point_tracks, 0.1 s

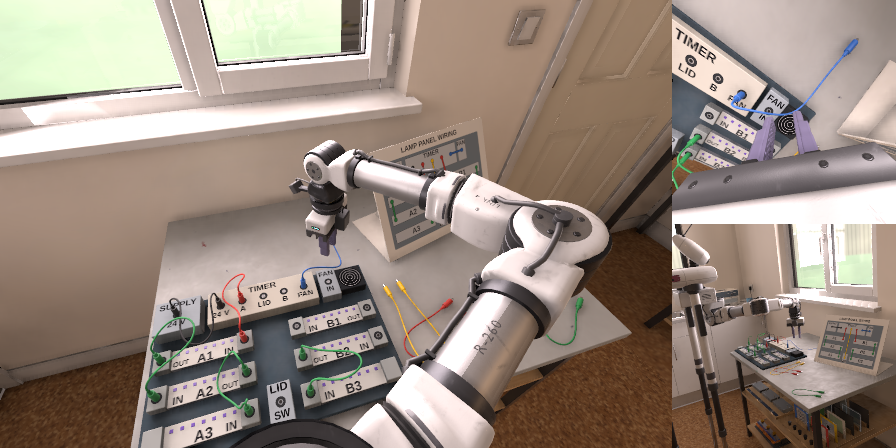R -18 50 707, 0 72 69, 40 -63 66, 26. Base. Camera 655, 0 -72 -69
0: (326.3, 205.1, 0.624)
1: (323.1, 251.2, 0.692)
2: (331.3, 237.7, 0.722)
base: (0.000, 0.000, 0.000)

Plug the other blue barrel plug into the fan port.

0: (323.2, 202.9, 0.633)
1: (326.8, 249.5, 0.698)
2: (330.4, 235.3, 0.731)
